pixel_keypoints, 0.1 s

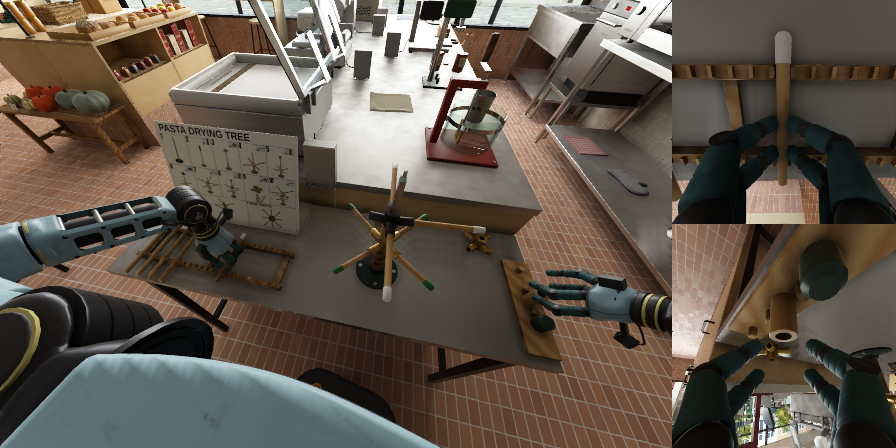R 492 145 523, -32 -2 95, -89 36 -29, 44, tips 18 -30 131, 19 30 131, -19 31 131, -19 -30 131. L -306 102 637, 0 63 78, 97 19 -15, 5, tips 18 9 131, 19 -12 131, -19 -12 131, -19 9 131. Base. Camera 1369, 0 -63 -78

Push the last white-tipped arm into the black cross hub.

R787619499717581501699601497i500500500m500499500r500500500 L371508470393547476388545474t500479488i500532480m500531481r500469480 B500500500
